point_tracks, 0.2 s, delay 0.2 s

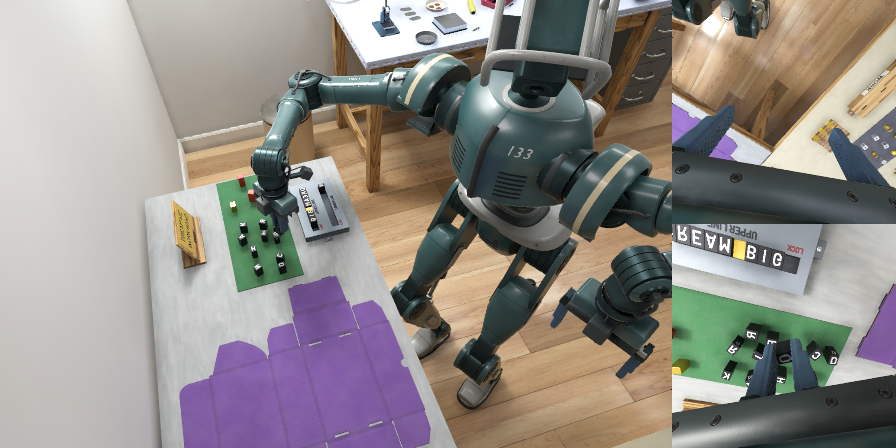R -136 1 1245, 4 64 77, 68 54 -49, 17. L 418 199 840, 4 64 77, 66 56 -50, 110. Base. Camera 1031, -4 -64 -77
0: (273.2, 189.6, 1.153)
1: (274.8, 219.4, 1.254)
2: (284.3, 227.6, 1.236)
10: (616.2, 306.4, 0.748)
11: (625.5, 371.5, 0.808)
12: (553.9, 317.8, 0.873)
base: (0.000, 0.000, 0.000)

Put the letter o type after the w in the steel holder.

0: (289.3, 172.6, 1.185)
1: (294.6, 202.4, 1.287)
2: (294.5, 211.0, 1.268)
10: (616.4, 306.3, 0.748)
11: (625.6, 371.4, 0.808)
12: (554.0, 317.7, 0.873)
